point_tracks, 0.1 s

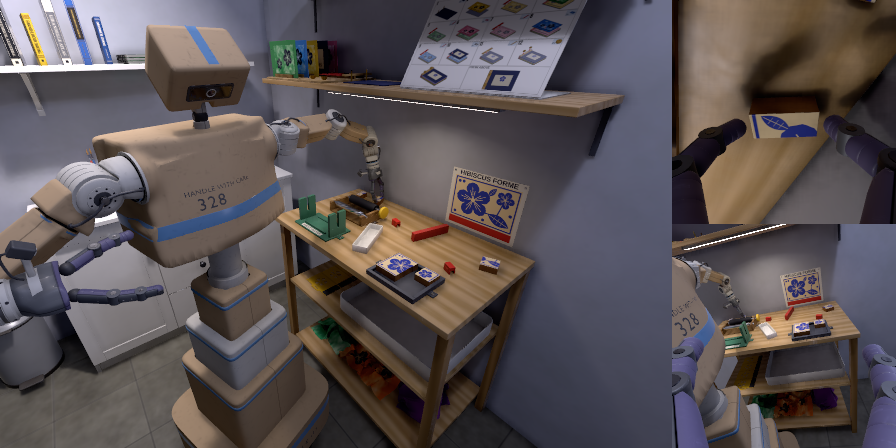R -327 63 530, 73 -26 63, 65 55 -53, 126, tips 0 -74 146, 0 74 147. L 206 -128 1539, 22 91 35, 46 -41 78, 63, tips 0 41 146, 0 -39 146. Base. Camera 634, -1 -89 -46
0: (41.7, 289.2, 0.454)
1: (123.7, 235.9, 0.569)
2: (152.0, 290.2, 0.491)
3: (0.000, -0.074, 0.146)
4: (0.000, 0.074, 0.147)
10: (373.4, 172.2, 1.497)
11: (380.9, 193.4, 1.572)
12: (374.7, 199.4, 1.507)
13: (0.000, 0.041, 0.146)
14: (0.000, -0.039, 0.146)
base: (0.000, 0.000, 0.000)

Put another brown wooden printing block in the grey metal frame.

0: (41.7, 289.2, 0.454)
1: (123.6, 235.9, 0.568)
2: (152.0, 290.3, 0.491)
10: (373.3, 173.2, 1.499)
11: (380.9, 194.1, 1.575)
12: (374.5, 200.5, 1.508)
13: (0.000, 0.042, 0.146)
14: (0.000, -0.041, 0.146)
